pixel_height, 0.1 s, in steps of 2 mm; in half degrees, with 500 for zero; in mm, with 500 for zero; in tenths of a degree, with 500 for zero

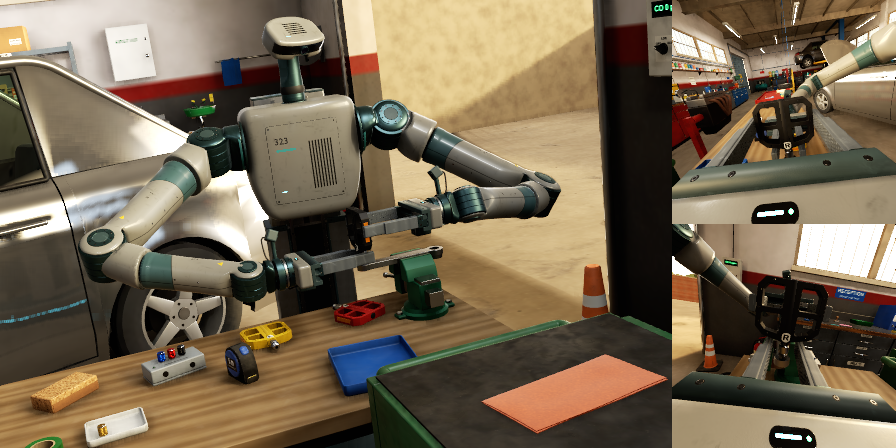R 5 435 1557, 95 -1 30, 30 -1 -95, 39. L 2 370 1557, -95 0 -31, -31 0 95, 99. Base. Camera 1398, -3 22 97, 99 13 0

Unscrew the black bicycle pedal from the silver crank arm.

R363255481500545500500 L359226514500500500490 B500500500
